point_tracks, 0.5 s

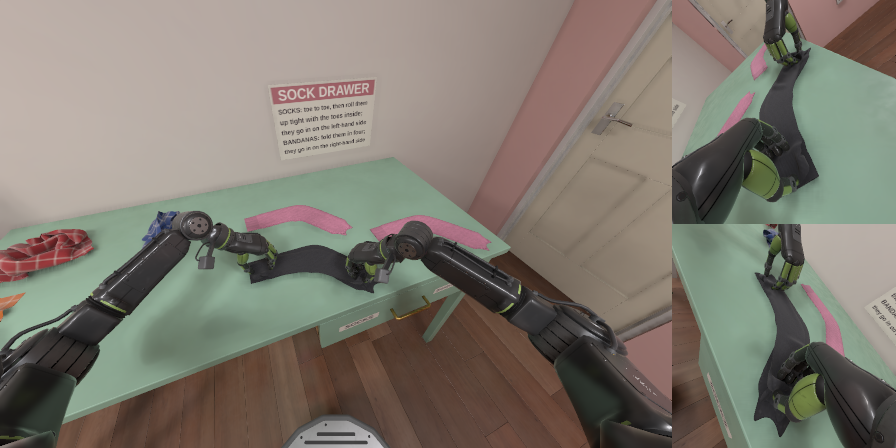R 70 149 635, 1 75 66, -82 -38 44, 17, tips 16 33 122, 21 63 124, 4 66 124, -12 64 122, -27 66 109. L -221 128 658, 0 73 68, -92 27 -29, 37, tips 15 -21 124, 21 -73 126, 4 -73 125, -12 -73 122, -28 -76 109. Base. Head 0 42. Camera 737, 0 -74 -67
0: (362.7, 246.7, 0.555)
1: (365.3, 278.8, 0.627)
2: (354.0, 272.5, 0.643)
3: (0.016, 0.033, 0.122)
4: (0.021, 0.063, 0.124)
5: (0.004, 0.066, 0.124)
6: (-0.012, 0.064, 0.122)
7: (-0.027, 0.066, 0.109)
10: (249.0, 238.6, 0.577)
11: (249.7, 269.8, 0.650)
12: (269.5, 263.6, 0.666)
13: (0.015, -0.021, 0.124)
14: (0.021, -0.073, 0.126)
15: (0.004, -0.073, 0.125)
16: (-0.012, -0.073, 0.122)
17: (-0.028, -0.076, 0.109)
base: (0.000, 0.000, 0.000)
head: (0.000, 0.733)

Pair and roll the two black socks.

0: (363.8, 241.6, 0.541)
1: (367.6, 275.7, 0.610)
2: (353.5, 268.0, 0.630)
3: (0.015, 0.024, 0.124)
4: (0.021, 0.068, 0.125)
5: (0.004, 0.068, 0.125)
6: (-0.012, 0.065, 0.122)
7: (-0.027, 0.067, 0.109)
10: (246.1, 233.5, 0.563)
11: (246.8, 266.1, 0.636)
12: (267.5, 259.7, 0.653)
14: (0.020, -0.073, 0.126)
15: (0.004, -0.074, 0.125)
